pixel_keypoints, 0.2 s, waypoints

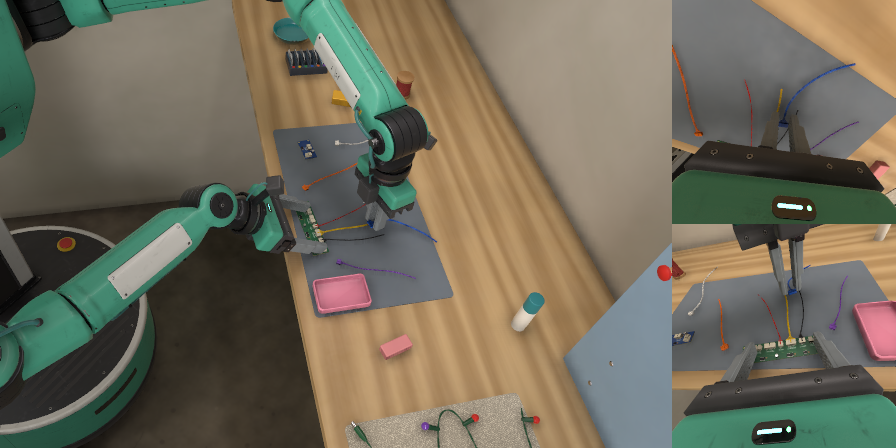R -46 4 1071, 74 15 66, 33 77 -54, 85. L 72 -10 1079, -11 61 78, 51 71 -48, 15. Camera 870, 10 -60 -79

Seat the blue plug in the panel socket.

R420490506465472507483544506 L533405516527482516518464513
